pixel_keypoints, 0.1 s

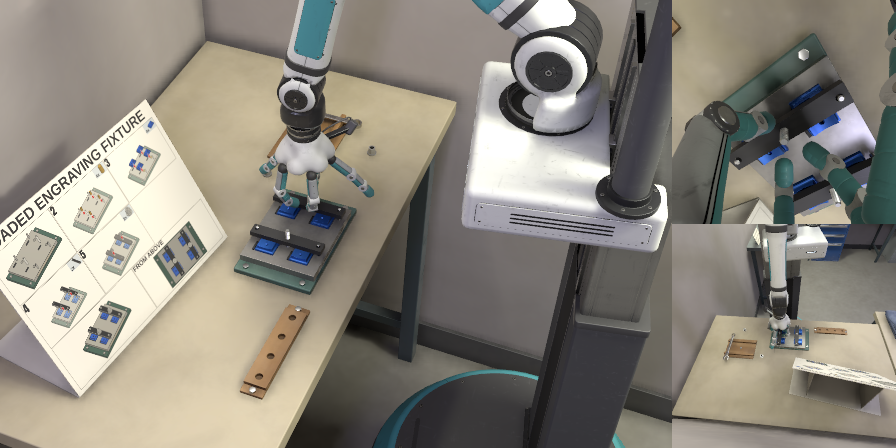R -53 -54 1908, 2 70 71, -36 67 -65, 36, tips 0 -26 146, 108 -35 133, 15 21 147, -15 21 146, -101 -33 139. Base. Camera 1364, 1 -72 -70

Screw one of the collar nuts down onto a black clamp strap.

R468370494477428495464461493t500500500i504499496m500500500r500500500l488496489 B500500500
